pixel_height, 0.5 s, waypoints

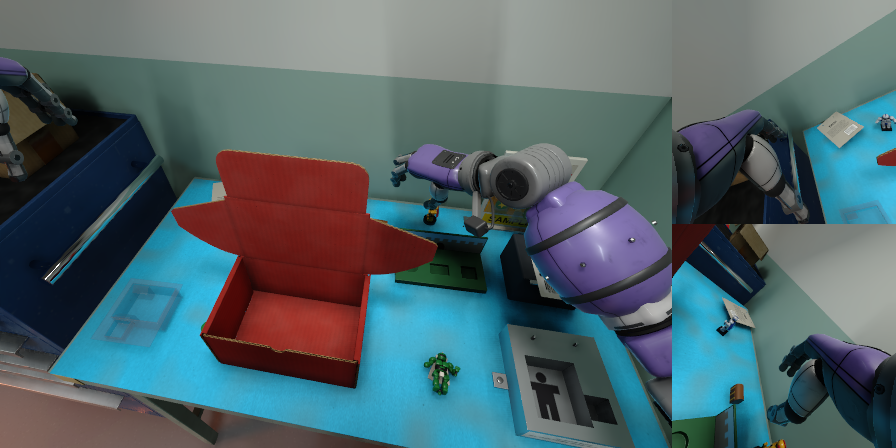R 145 401 458, -5 90 43, -71 -33 62, 54, tips 15 12 124, 24 81 126, 6 81 125, -10 40 67. L -382 236 367, -1 100 5, 5 5 -100, 96, tips 15 12 123, 21 -106 124, 4 -106 125, -13 -107 122. Base. Head -8 47. Camera 557, 0 73 68, 100 0 0

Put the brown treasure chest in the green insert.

R397199109492464485501t500500500m500500500r500500500 L041141320 B500500500
